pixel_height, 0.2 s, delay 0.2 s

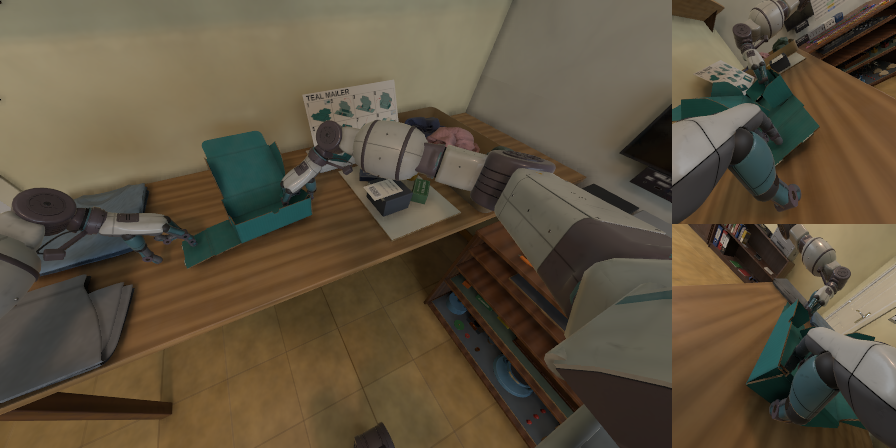R -135 538 560, -18 98 9, -85 -11 -51, 32, tips 21 21 154, 23 90 155, 9 56 78. L -472 544 369, 12 99 2, -85 11 -52, 51, tips 22 -10 152, 21 -109 155, 8 -55 93. Base. Camera 590, 0 76 65, 100 0 0

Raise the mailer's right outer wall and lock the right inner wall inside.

R294202056500500501503t500500499i498507499m500498516 L173249047500500500517t500512501i501491500m500500501 B500500500
